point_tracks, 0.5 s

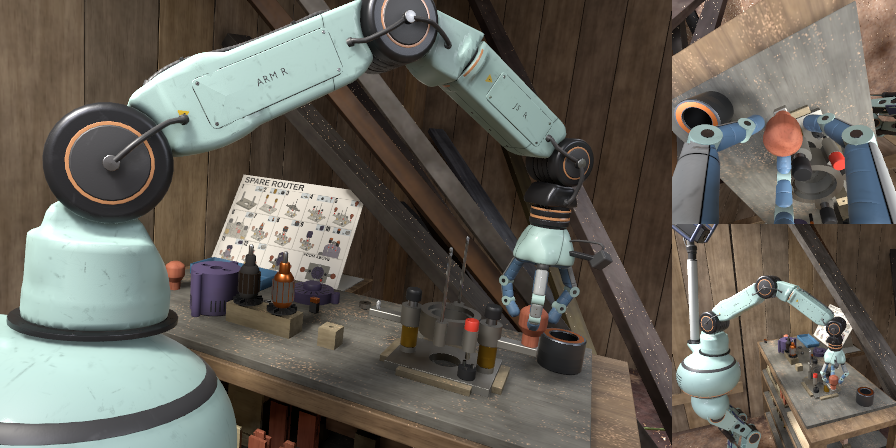R 323 149 856, -9 98 18, -98 -6 -17, 51, tips 0 -34 146, 29 17 146, -29 17 146. Base. Camera 422, 9 -98 -18
0: (544.4, 242.6, 0.834)
1: (552.6, 314.7, 0.862)
2: (512.6, 313.6, 0.849)
3: (0.000, -0.034, 0.146)
4: (0.029, 0.017, 0.146)
5: (-0.029, 0.017, 0.146)
base: (0.000, 0.000, 0.000)

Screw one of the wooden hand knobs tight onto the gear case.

0: (544.5, 242.7, 0.835)
1: (545.2, 314.5, 0.860)
2: (520.5, 313.8, 0.852)
3: (0.000, -0.025, 0.146)
4: (0.021, 0.012, 0.146)
5: (-0.021, 0.012, 0.146)
